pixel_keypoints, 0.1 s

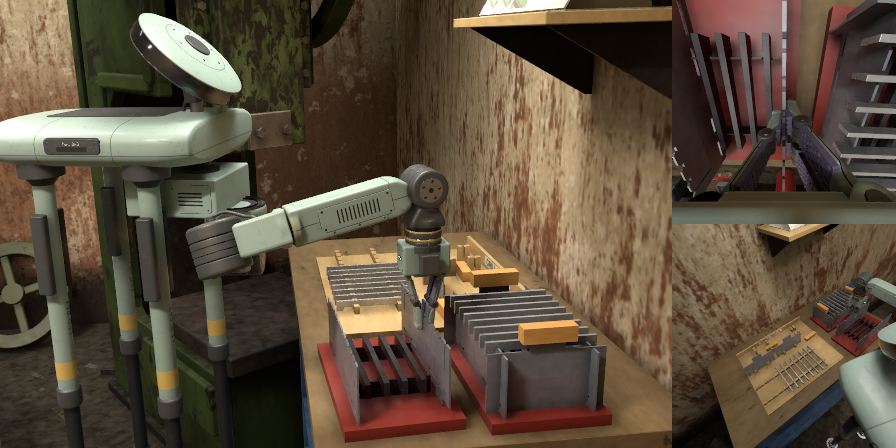R 157 172 1296, 3 97 26, 99 -7 14, 3. Base. Camera 630, -3 -97 -26

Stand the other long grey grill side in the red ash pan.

R586548501581643501591643500 B500500500
